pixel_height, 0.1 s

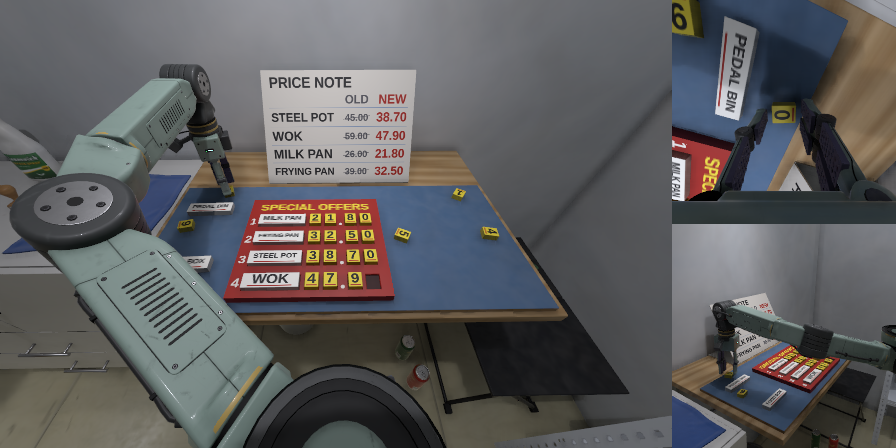R -301 410 552, -1 100 0, -35 0 94, 42. Base. Head 4 46. Camera 459, 0 72 70, 100 0 0

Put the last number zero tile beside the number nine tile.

R225185039 B500500500
